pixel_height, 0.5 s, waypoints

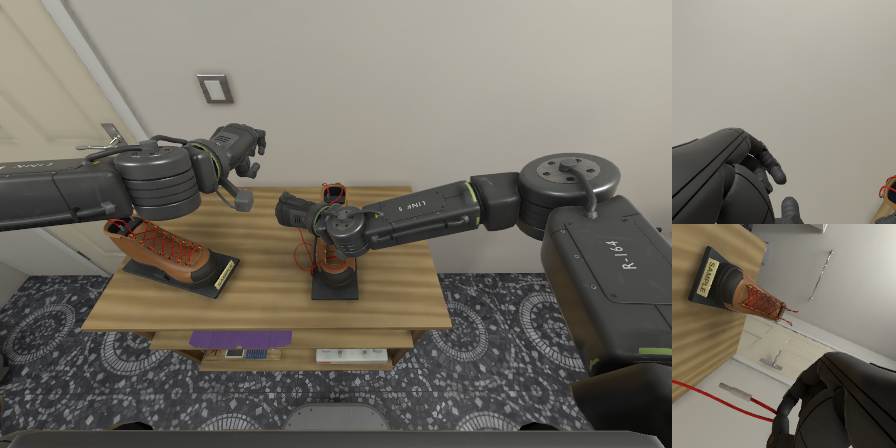R -101 410 401, -18 36 91, -98 -3 -18, 0, tips 14 32 91, 16 44 92, 6 37 54, -9 35 48, -18 35 44. L -141 279 385, 9 83 55, -28 55 -79, 7, tips 15 -26 91, 15 -53 92, 5 -37 62, -8 -34 56, -18 -33 50. Base. Head 0 50. Camera 718, 0 77 64, 100 0 0

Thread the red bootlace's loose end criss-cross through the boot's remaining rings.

R291204301432516490500t501506497i501494496m500500500r500500500l500500500 L241186391533546544500t500500500i499500500m500500500r500500500l500500500 B500500500 E500500
